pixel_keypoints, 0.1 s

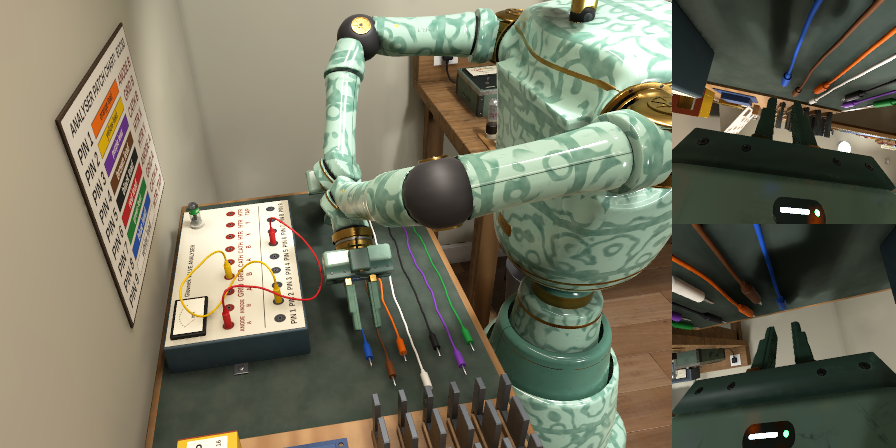R -14 -87 1269, -8 6 99, -99 14 -9, 21. L 50 158 906, 15 94 -29, 99 -13 9, 21. Base. Camera 699, -6 -82 -56

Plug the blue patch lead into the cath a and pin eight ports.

R497432501502442501484445501 L518541502542644502517649502 B500500500
